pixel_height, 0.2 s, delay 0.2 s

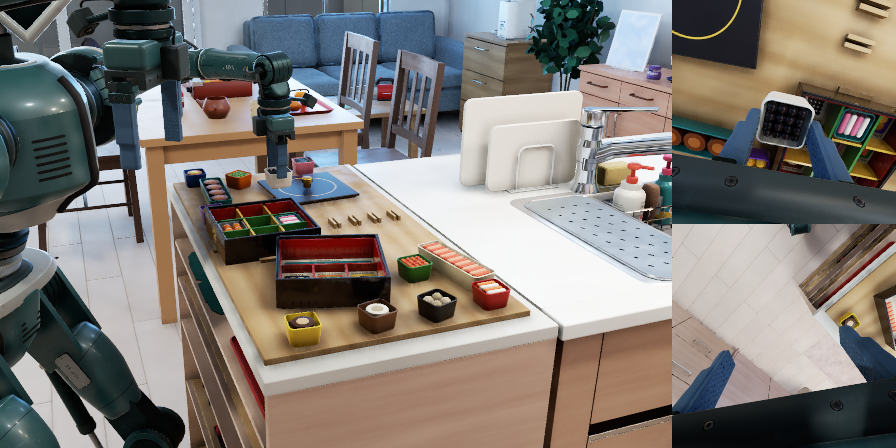R -209 230 836, 0 100 0, 18 0 98, 110. L -121 466 1503, 2 100 1, 37 0 -93, 48. Base. Camera 590, 0 37 93, 100 0 0

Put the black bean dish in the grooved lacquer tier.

R152143359 L279182110499503500486 B500500500
